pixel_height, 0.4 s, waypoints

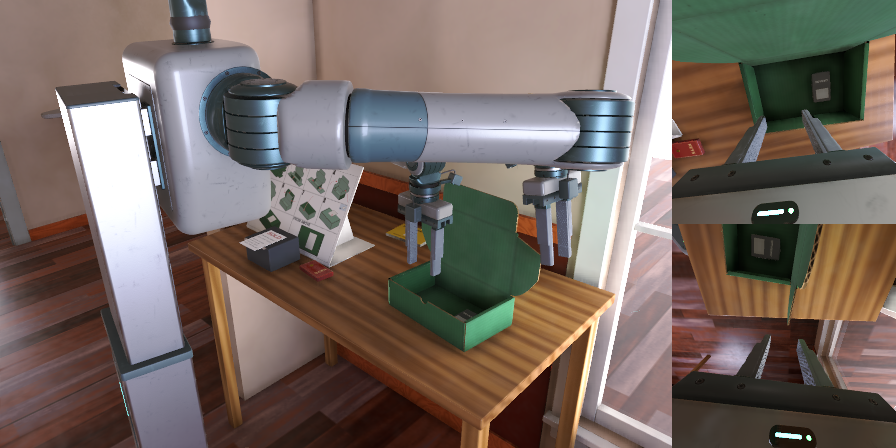R 426 513 958, 10 98 -18, 81 3 58, 49. L 181 600 1102, 1 100 0, 58 -1 -81, 66. Base. Camera 729, -2 41 91, 100 4 0

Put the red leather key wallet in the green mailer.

R555254216500500500500 L361247125500499501500 B500500500
